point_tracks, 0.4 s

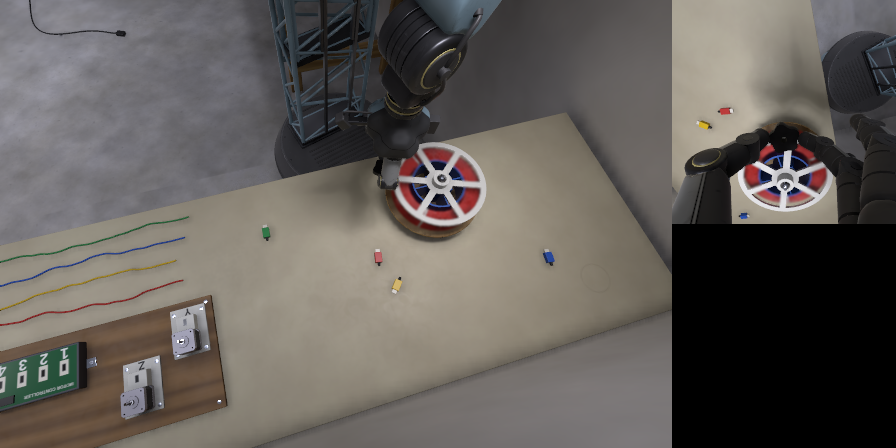R 98 -118 655, -2 36 93, 6 -93 36, 37, tips 0 -31 176, 30 94 176, 0 29 178, -30 94 176. Base. Camera 726, 2 -35 -94
0: (394.9, 127.3, 0.543)
1: (383.2, 177.3, 0.644)
2: (383.3, 152.8, 0.665)
3: (0.000, -0.031, 0.176)
4: (0.030, 0.094, 0.176)
5: (0.000, 0.029, 0.178)
6: (-0.030, 0.094, 0.176)
base: (0.000, 0.000, 0.000)

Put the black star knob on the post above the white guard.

0: (439.6, 128.4, 0.548)
1: (426.8, 173.7, 0.654)
2: (415.3, 157.5, 0.667)
3: (0.000, -0.025, 0.174)
5: (0.000, 0.018, 0.175)
